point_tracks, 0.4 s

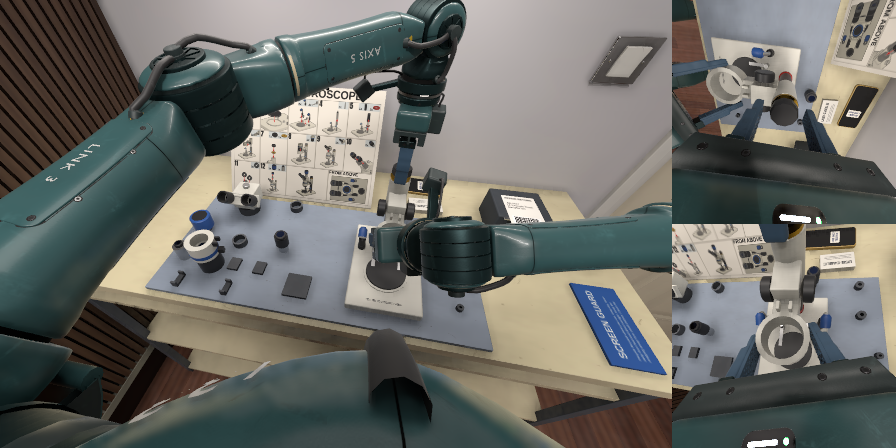R 104 24 461, -6 -2 100, 100 -6 6, 66. L 125 -105 477, 0 71 70, 30 -67 68, 55. Base. Head 10 46. Camera 1344, 0 -70 -72
0: (418.7, 242.9, 0.342)
1: (369.4, 238.0, 0.459)
2: (416.3, 235.1, 0.464)
10: (416.5, 99.0, 0.393)
11: (404.3, 156.8, 0.503)
12: (399.6, 178.0, 0.451)
base: (0.000, 0.000, 0.000)
head: (0.173, 0.802)

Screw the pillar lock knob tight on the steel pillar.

0: (420.7, 239.5, 0.335)
1: (366.8, 235.6, 0.452)
2: (421.0, 232.4, 0.458)
10: (412.7, 96.4, 0.392)
11: (401.4, 154.8, 0.502)
12: (396.2, 175.9, 0.451)
head: (0.171, 0.801)
